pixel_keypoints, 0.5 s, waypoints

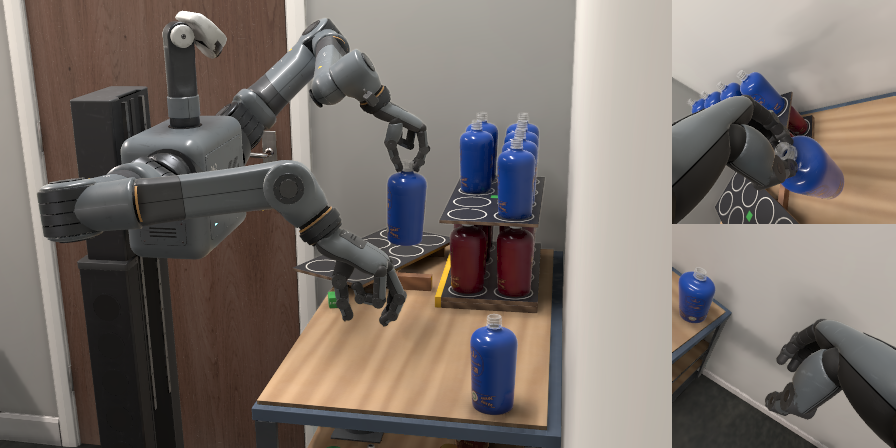R 46 130 1349, 3 96 29, 98 3 -21, 40, tips 17 18 124, 26 75 125, 6 75 124, -13 40 67. L 146 -123 1871, 2 96 29, -96 11 -27, 16, tips 16 -31 123, 25 -64 125, 6 -63 123, -14 -42 57. Base. Camera 803, -3 -96 -29

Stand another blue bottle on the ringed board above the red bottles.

R528513500510627500550630500t500500500i500500500m500500500r500500501 L602275541597359542607359539t503477492i499516495m500510496r500500500 B500500500
